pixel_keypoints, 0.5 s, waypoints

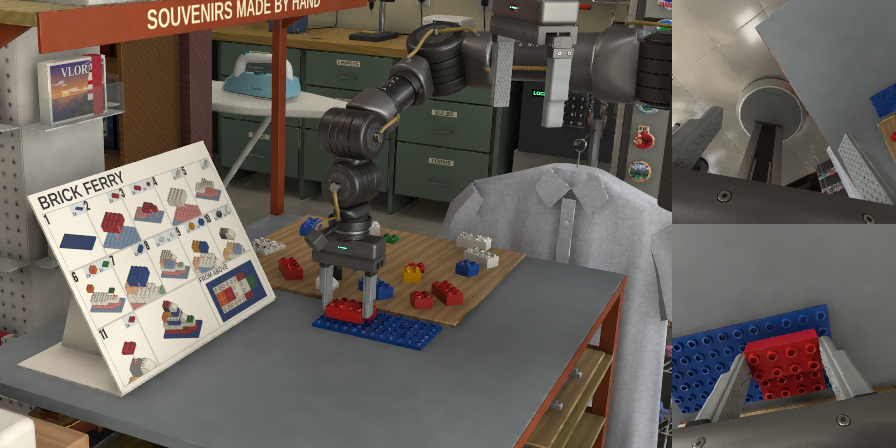R 18 133 1601, -3 96 30, -90 -16 42, 62. L 210 -132 1088, -3 95 30, -31 -29 91, 110. Base. Camera 639, 3 -95 -30

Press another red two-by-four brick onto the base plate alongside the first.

R512532503529641505491629502 L696158500 B500500500
